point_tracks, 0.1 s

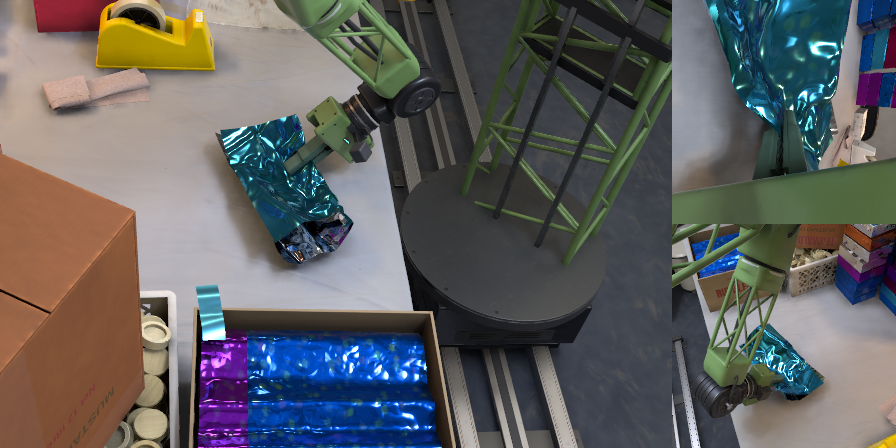R -80 -81 1485, -78 59 22, -50 -37 -78, 3. Base. Camera 1821, 13 -66 -74
0: (343.3, 127.0, 1.459)
1: (289.2, 175.5, 1.494)
2: (281.4, 169.6, 1.476)
base: (0.000, 0.000, 0.000)

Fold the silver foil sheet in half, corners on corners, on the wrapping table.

0: (340.9, 124.0, 1.451)
1: (295.5, 178.5, 1.506)
2: (273.0, 163.3, 1.457)
